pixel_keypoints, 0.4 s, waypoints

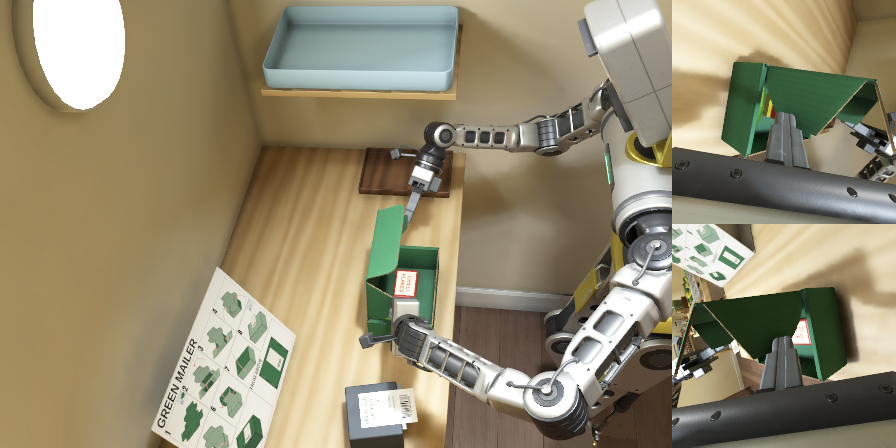R 170 -16 1691, -36 93 8, 18 -1 98, 0. L 126 192 1514, -12 -13 98, 3 -99 -12, 0. Base. Camera 1421, -11 -66 -74

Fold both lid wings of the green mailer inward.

R587423496569493496569493496 L570649505558620505557634505 B500500500
